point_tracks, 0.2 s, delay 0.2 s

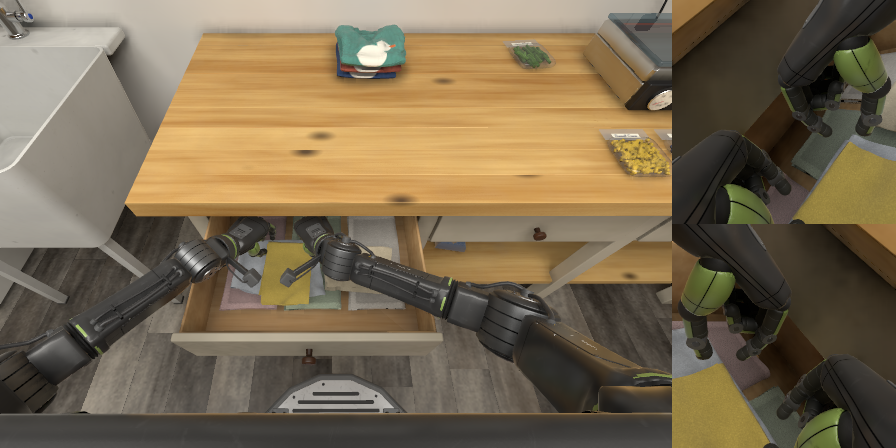R -75 49 789, -12 33 94, -47 -85 24, 13, tips 15 27 124, 15 66 125, 6 44 74, -10 40 66, -22 39 60. L -171 50 788, 13 33 94, -46 86 -24, 13, tips 15 -27 124, 15 -66 125, 7 -43 74, -10 -40 66, -21 -39 60. Base. Head 0 56. Camera 1326, 0 -55 -83
0: (306.7, 227.2, 0.676)
1: (308.1, 248.2, 0.785)
2: (302.2, 236.8, 0.793)
3: (0.015, 0.027, 0.124)
4: (0.015, 0.066, 0.125)
5: (0.006, 0.044, 0.074)
6: (-0.010, 0.040, 0.066)
7: (-0.022, 0.039, 0.060)
10: (248.3, 227.6, 0.676)
11: (263.3, 248.5, 0.784)
12: (270.0, 237.0, 0.792)
13: (0.015, -0.027, 0.124)
14: (0.015, -0.066, 0.125)
15: (0.007, -0.043, 0.074)
16: (-0.010, -0.040, 0.066)
17: (-0.021, -0.039, 0.060)
base: (0.000, 0.000, 0.000)
head: (-0.001, 0.976)

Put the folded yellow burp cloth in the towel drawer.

0: (305.0, 234.4, 0.633)
1: (306.7, 259.0, 0.737)
2: (300.4, 246.8, 0.747)
3: (0.015, 0.026, 0.124)
4: (0.015, 0.067, 0.126)
7: (-0.021, 0.039, 0.060)
10: (244.2, 236.3, 0.638)
11: (260.3, 260.4, 0.742)
12: (267.6, 248.2, 0.752)
13: (0.015, -0.026, 0.124)
14: (0.015, -0.067, 0.125)
15: (0.006, -0.043, 0.074)
head: (0.000, 0.977)
